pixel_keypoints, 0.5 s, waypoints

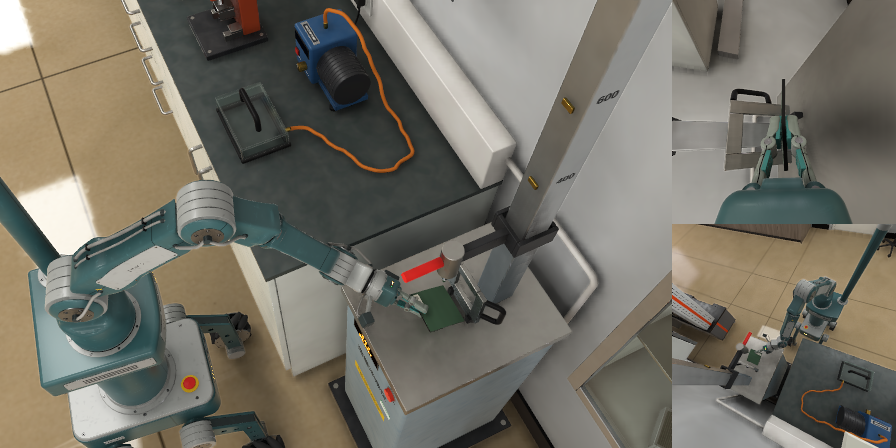R 181 183 1438, 88 47 1, -34 61 72, 4. Base. Camera 1439, 0 -50 -86

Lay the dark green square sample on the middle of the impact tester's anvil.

R537588511587626516583633512 B500500500
